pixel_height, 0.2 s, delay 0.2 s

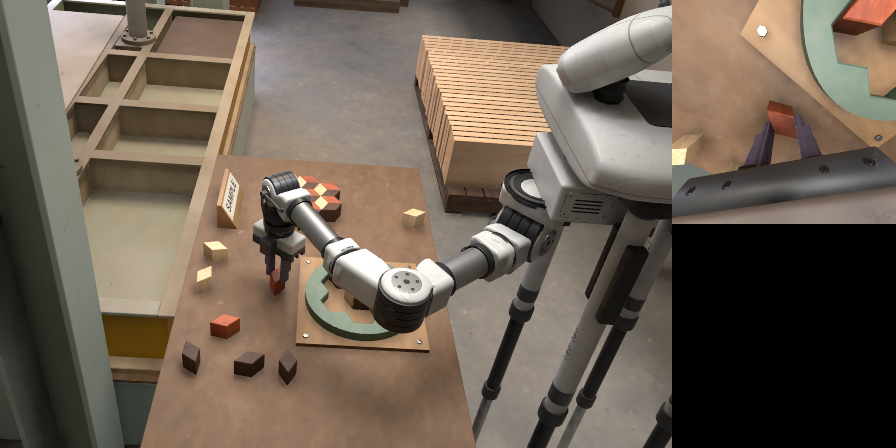R -47 971 1113, 0 100 0, 80 0 -60, 30. Base. Camera 1020, 5 59 80, 100 -9 0

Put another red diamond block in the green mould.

R286253111500477500470 B500500500
